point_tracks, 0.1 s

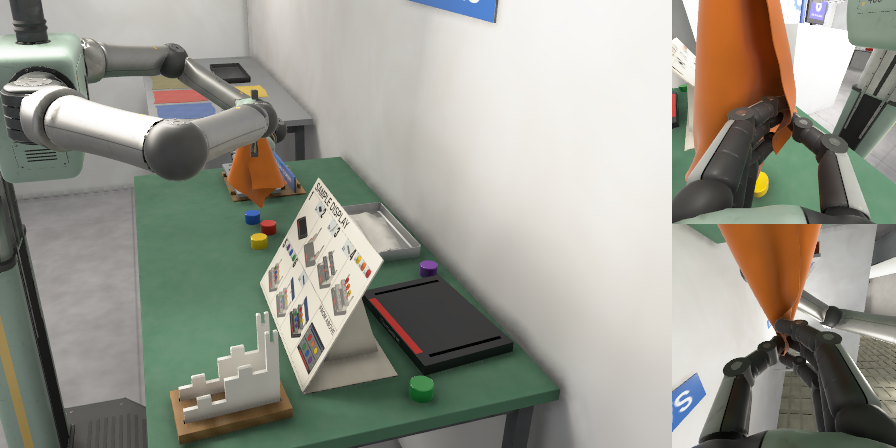R -209 -279 1561, -20 -26 95, -98 7 -19, 0, tips 0 -7 146, 23 -1 145, 0 10 149, -23 -1 145. L -245 -162 1667, -27 49 -83, -96 -12 24, 0, tips 0 9 146, 23 2 145, 0 -7 149, -23 3 145. Base. Camera 1617, 1 -90 -43
0: (254.5, 114.4, 1.448)
1: (254.7, 109.8, 1.563)
2: (246.5, 110.1, 1.559)
3: (0.000, -0.007, 0.146)
4: (0.023, -0.001, 0.145)
5: (0.000, 0.010, 0.149)
6: (-0.023, -0.001, 0.145)
10: (259.1, 144.1, 1.766)
11: (238.8, 161.2, 1.669)
12: (245.9, 161.9, 1.664)
13: (0.000, 0.009, 0.146)
14: (0.023, 0.002, 0.145)
15: (0.000, -0.007, 0.149)
16: (-0.023, 0.003, 0.145)
base: (0.000, 0.000, 0.000)

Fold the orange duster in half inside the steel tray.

0: (254.5, 114.4, 1.447)
1: (254.6, 109.8, 1.563)
2: (246.5, 110.1, 1.559)
3: (0.000, 0.003, 0.142)
5: (0.000, 0.001, 0.145)
6: (-0.023, -0.001, 0.146)
10: (259.1, 144.1, 1.766)
11: (238.7, 161.2, 1.669)
12: (245.9, 161.9, 1.664)
13: (0.000, 0.001, 0.141)
15: (0.000, 0.001, 0.145)
16: (-0.023, 0.003, 0.146)
